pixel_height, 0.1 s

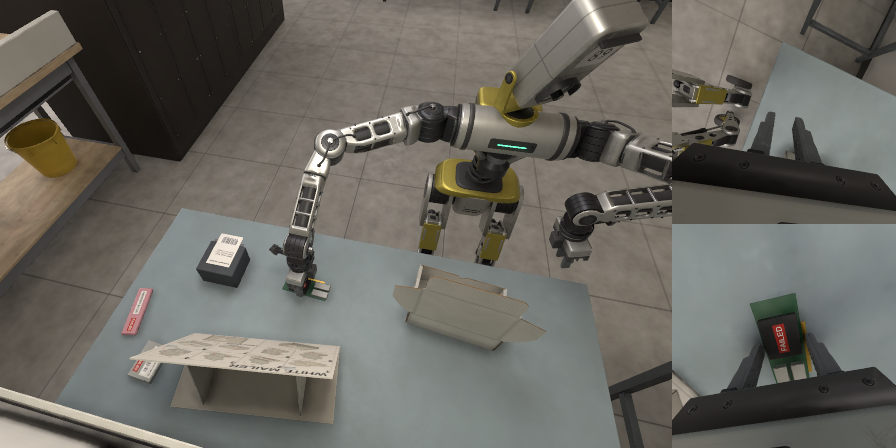R -115 990 527, -1 100 1, 28 0 96, 59. L 605 832 514, 25 97 -3, -6 -2 -100, 26. Base. Camera 1008, -1 79 61, 100 1 0

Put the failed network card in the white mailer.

R302283019500500500480 B500500500
